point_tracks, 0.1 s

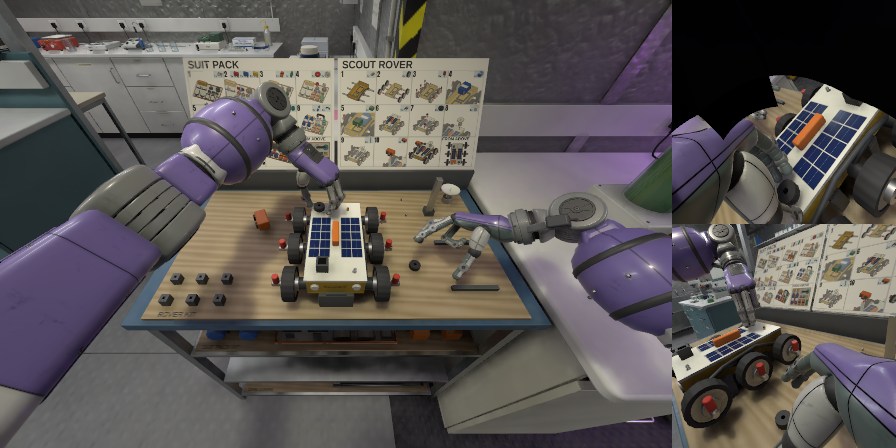R 214 64 506, -62 74 27, -50 -63 59, 90, tips 15 -5 125, 23 101 126, 6 101 125, -10 40 66. L -38 -44 559, 0 70 71, -94 -25 25, 35, tips 15 -22 125, 23 -72 125, 7 -72 126, -10 -40 66. Base. Head 0 45. Camera 1322, 0 -71 -70
0: (483.1, 210.6, 0.473)
1: (459.1, 274.0, 0.473)
2: (419.4, 236.2, 0.539)
3: (0.015, -0.005, 0.125)
4: (0.023, 0.101, 0.126)
5: (0.006, 0.101, 0.125)
6: (-0.010, 0.040, 0.066)
10: (315.8, 157.2, 0.473)
11: (307.7, 201.2, 0.565)
12: (329.6, 206.7, 0.552)
13: (0.015, -0.022, 0.125)
14: (0.023, -0.072, 0.125)
15: (0.007, -0.072, 0.126)
16: (-0.010, -0.040, 0.066)
base: (0.000, 0.000, 0.000)
head: (0.001, 0.780)

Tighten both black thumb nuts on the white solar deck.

0: (476.8, 209.0, 0.469)
1: (452.5, 270.4, 0.484)
2: (418.8, 239.7, 0.537)
3: (0.015, 0.006, 0.125)
4: (0.023, 0.090, 0.126)
5: (0.006, 0.089, 0.125)
10: (315.8, 157.2, 0.473)
11: (307.7, 201.2, 0.565)
12: (329.7, 206.8, 0.552)
